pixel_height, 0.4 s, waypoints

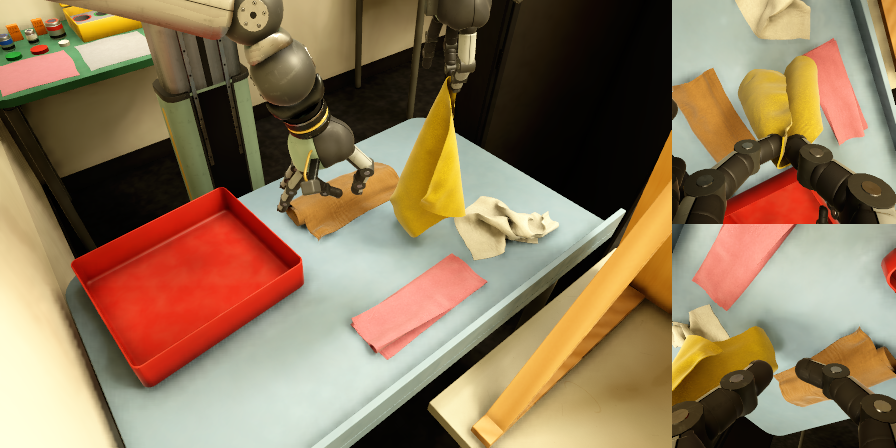R 7 472 554, 32 93 18, -95 30 10, 15, tips 0 -17 145, 23 102 129, 0 15 146, -23 103 129. L 180 348 671, 5 100 -4, 12 -5 -99, 0, tips 0 8 146, 23 -77 145, 0 -7 148, -23 -78 145. Base. Camera 714, -1 70 71, 100 2 0

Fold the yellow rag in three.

R348194226520527493502t500499500i500500500m500501500r500499500 L455072374501519499500t500487494i500500500m500519490r500500500 B500500500
